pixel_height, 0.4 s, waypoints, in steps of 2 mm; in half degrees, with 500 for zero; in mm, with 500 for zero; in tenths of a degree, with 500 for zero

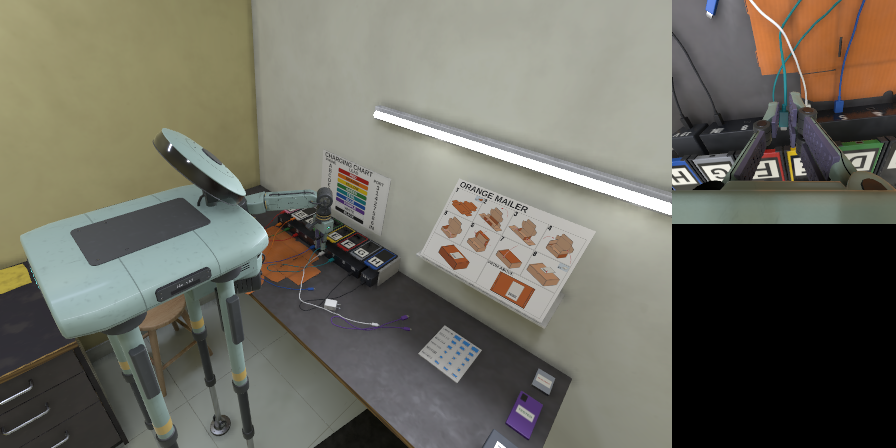R 5 932 1247, 0 100 0, -62 0 79, 11. Base. Camera 1808, 4 55 84, 100 -8 0

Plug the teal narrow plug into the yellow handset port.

R319241434501484500489 B500500500
